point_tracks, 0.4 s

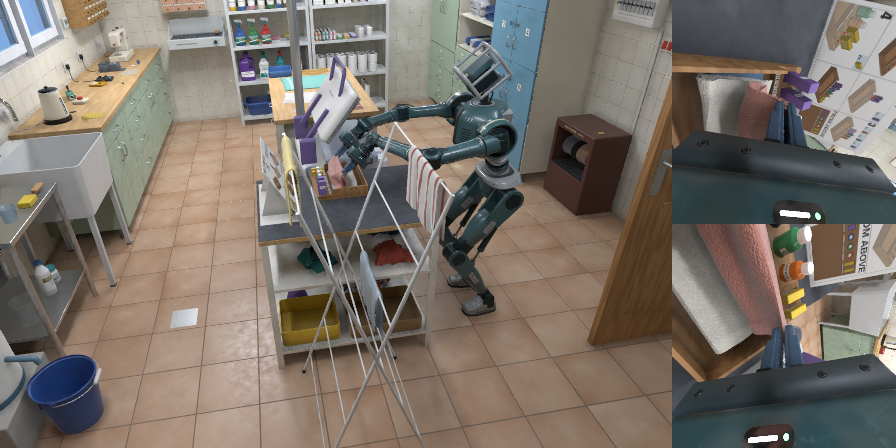R 9 -362 2509, -66 68 31, -74 -50 -45, 5. L 42 -252 2318, -66 69 30, -74 -51 -45, 4. Base. Camera 1134, -4 -85 -52
0: (352.1, 136.7, 2.471)
1: (338.5, 155.1, 2.514)
2: (334.9, 152.3, 2.503)
10: (360.6, 152.6, 2.281)
11: (342.0, 169.5, 2.313)
12: (345.5, 172.2, 2.323)
base: (0.000, 0.000, 0.000)

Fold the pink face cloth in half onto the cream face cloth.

0: (355.2, 138.9, 2.481)
1: (342.1, 157.5, 2.525)
2: (338.3, 154.7, 2.513)
10: (364.3, 155.4, 2.291)
11: (346.2, 172.5, 2.324)
12: (349.2, 174.7, 2.333)
